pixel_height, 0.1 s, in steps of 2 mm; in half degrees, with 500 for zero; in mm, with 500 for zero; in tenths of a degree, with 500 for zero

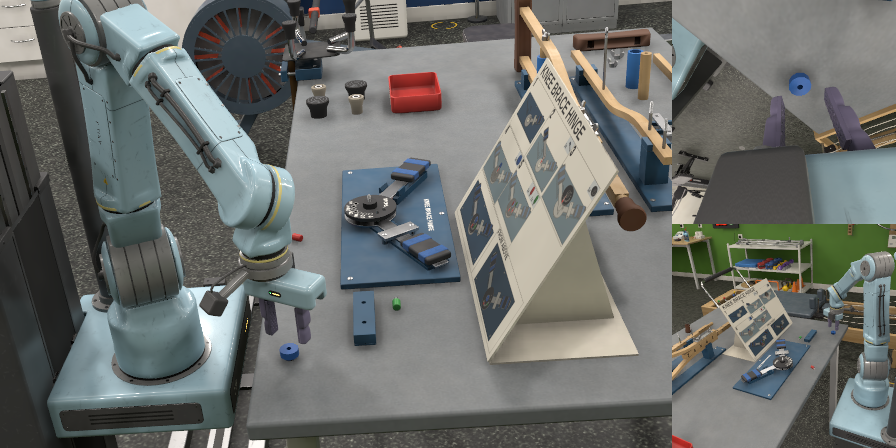R -142 680 1009, 0 100 0, 87 0 -50, 40. Base. Camera 1527, -4 47 88, 100 9 0

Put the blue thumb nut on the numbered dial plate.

R276331418 B500500500
